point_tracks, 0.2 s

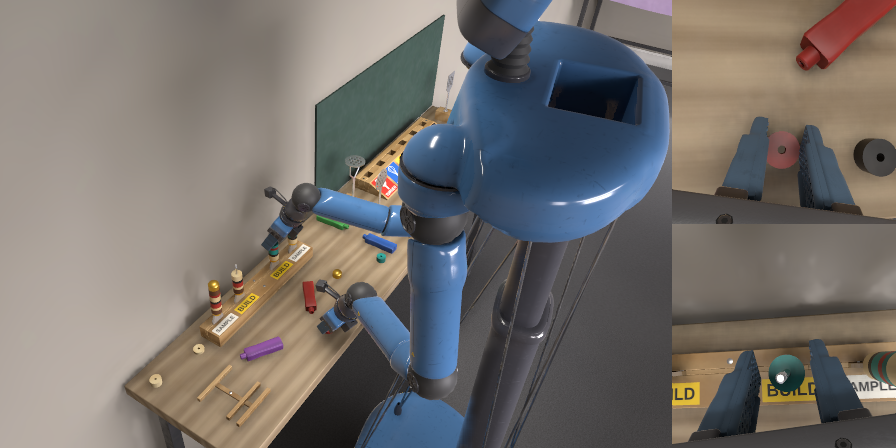R -182 45 1741, -47 51 72, 45 -56 69, 41. L -24 274 1667, -38 43 82, 70 -44 56, 27. Base. Camera 1296, 3 -77 -64
0: (288.5, 217.1, 1.654)
1: (265.2, 245.2, 1.719)
2: (276.4, 232.6, 1.762)
10: (343.5, 309.7, 1.569)
11: (332.4, 319.0, 1.680)
12: (320.1, 328.3, 1.654)
base: (0.000, 0.000, 0.000)

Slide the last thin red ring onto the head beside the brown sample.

0: (288.9, 216.8, 1.654)
1: (265.5, 245.0, 1.719)
2: (276.8, 232.4, 1.761)
10: (343.5, 309.5, 1.569)
11: (329.0, 321.3, 1.673)
12: (323.5, 325.5, 1.661)
